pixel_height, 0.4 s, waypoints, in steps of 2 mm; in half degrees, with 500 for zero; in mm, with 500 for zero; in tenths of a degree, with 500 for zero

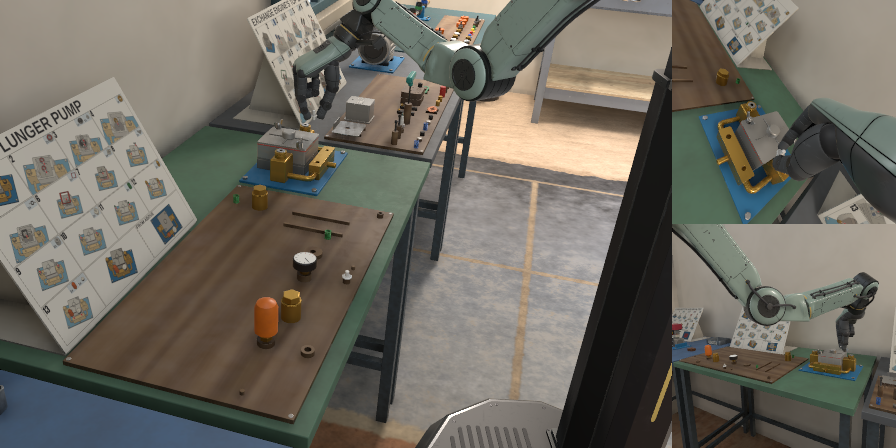R -19 538 1498, -1 100 -2, -97 -2 -26, 2, tips 19 42 149, 21 72 150, 8 53 79, -13 50 69. Base. Camera 1458, 3 48 88, 100 -6 0

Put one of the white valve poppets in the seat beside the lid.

R305112451501503501498t501507498i501493498m500500500r500500500 B500500500
